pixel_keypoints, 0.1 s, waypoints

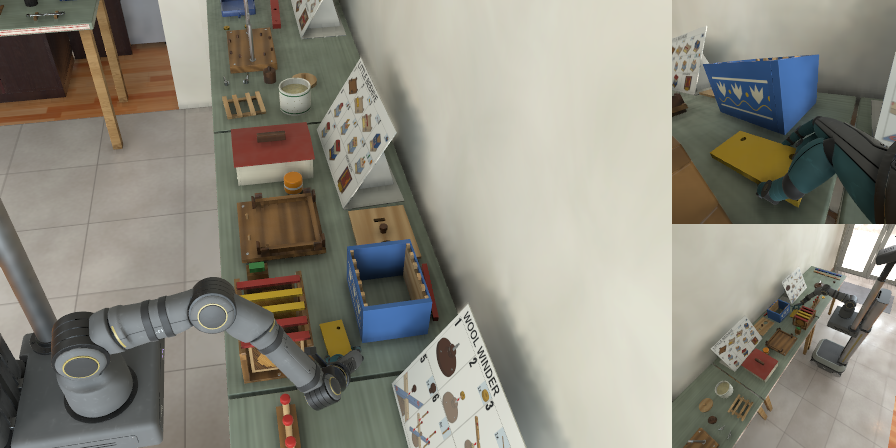R 13 314 1613, -29 0 96, 92 -27 28, 36, tips 13 5 104, 13 72 106, 5 37 58. Base. Camera 1350, 0 -73 -69

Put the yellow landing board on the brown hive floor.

R521691483497682485512673483t500515499i501484498m500500497 B500500500
